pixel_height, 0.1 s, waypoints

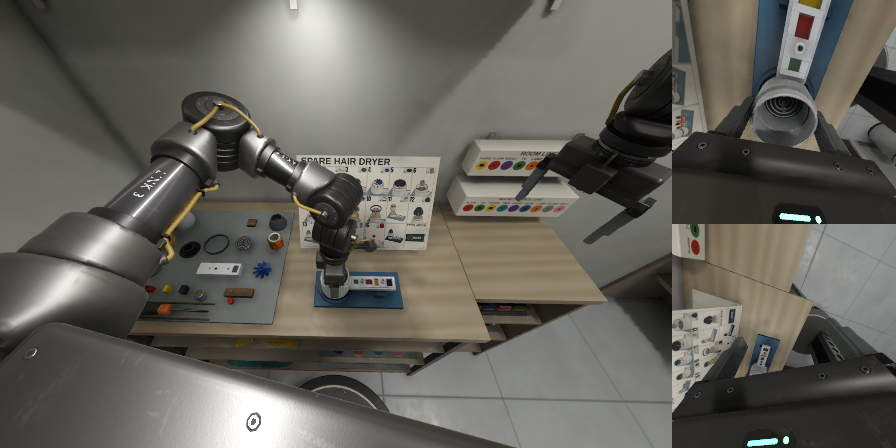R 396 299 281, 0 100 0, 52 0 -86, 110. L -2 569 292, 0 100 0, -3 0 -100, 80. Base. Camera 640, 0 76 65, 100 0 0

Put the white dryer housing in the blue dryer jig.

R554213341 L334279062500500500492 B500500500
